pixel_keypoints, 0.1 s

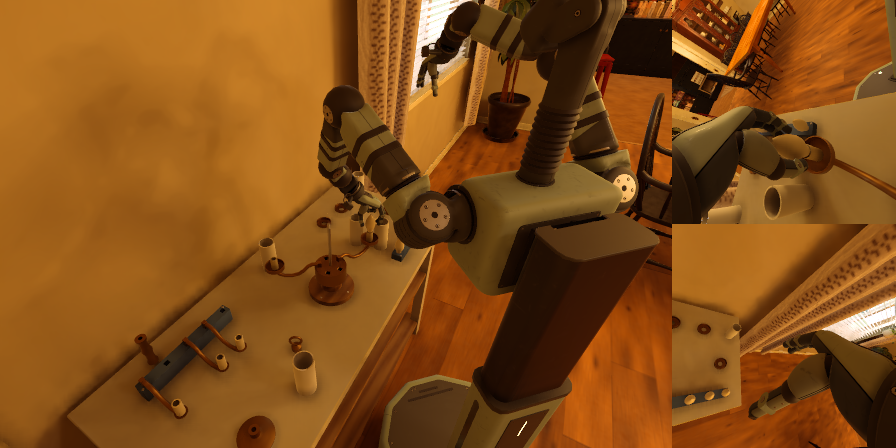R 274 -406 1052, 2 80 60, -25 -57 78, 81, tips 13 -11 103, 20 89 104, 5 90 105, -9 34 55. L 111 -6 1134, 1 81 59, -97 15 -18, 40, tips 13 -13 105, 20 -65 105, 5 -65 105, -8 -34 53. Base. Camera 1642, -2 -80 -60

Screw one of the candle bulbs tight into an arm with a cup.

R595231500t500500500i500500500m500500500r500500501 L535448500527500493539491507t500499500i500499500m500500500r500500502 B500500500
